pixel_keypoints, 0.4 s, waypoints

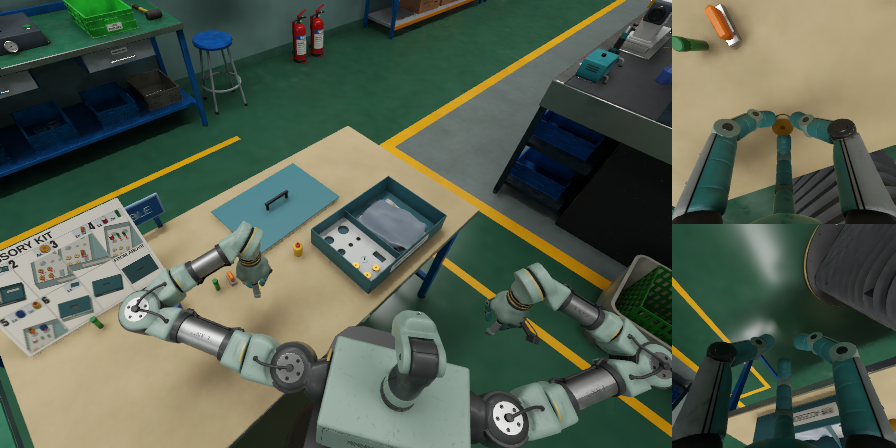R 451 288 982, -5 64 77, -97 -22 11, 27, tips 0 -21 146, 19 11 147, -19 11 147. L -243 191 1056, -6 64 77, 72 -51 48, 21, tips 0 17 146, 17 -10 146, -17 -10 146. Base. Camera 1062, 5 -64 -77

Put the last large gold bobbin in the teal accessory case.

R674620500666653500646645501t500500500i500500500m500500500 L469528549473557541466564548t500497499i496502498m504502499 B500500500
